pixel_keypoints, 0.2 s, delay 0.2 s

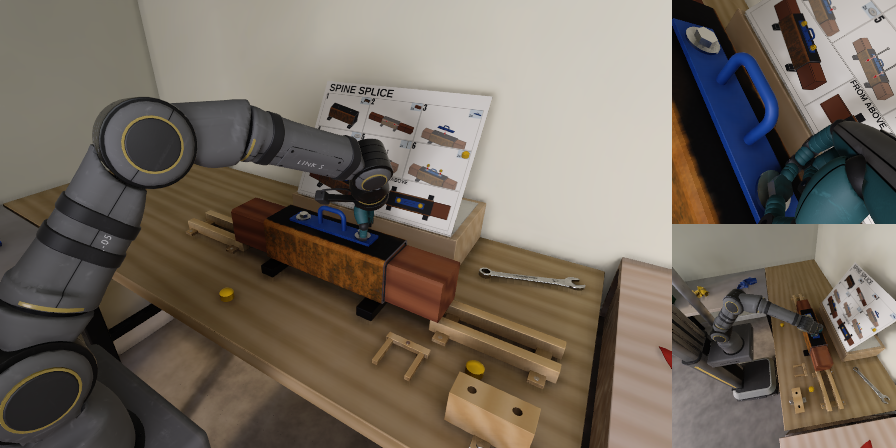R 56 23 778, 1 88 48, 16 -47 87, 6, tips 14 25 90, 15 50 91, 5 37 57. Base. Camera 1348, -2 -88 -48

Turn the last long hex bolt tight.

R528431495521516507530512486t502508497i501494497m500500496
